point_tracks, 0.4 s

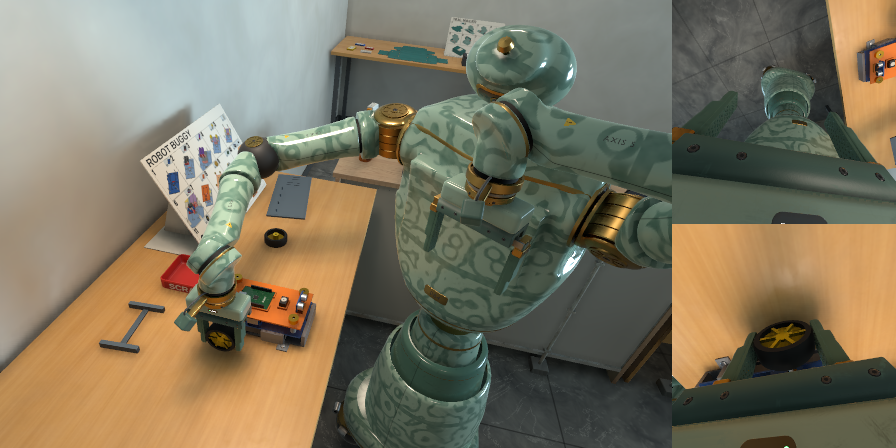R -230 233 835, -9 82 57, -97 -20 14, 63. L 189 57 607, -9 81 57, -70 -46 55, 110. Base. Camera 728, 9 -81 -57
0: (217.3, 295.6, 0.766)
1: (240.8, 343.2, 0.829)
2: (202.4, 333.2, 0.840)
10: (487.7, 191.9, 0.538)
11: (427.1, 240.4, 0.643)
12: (504.0, 285.9, 0.571)
base: (0.000, 0.000, 0.000)

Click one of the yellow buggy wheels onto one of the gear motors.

0: (218.0, 294.9, 0.769)
1: (239.1, 341.7, 0.832)
2: (205.4, 333.1, 0.842)
10: (487.7, 191.8, 0.538)
11: (427.1, 240.3, 0.643)
12: (504.1, 285.8, 0.571)
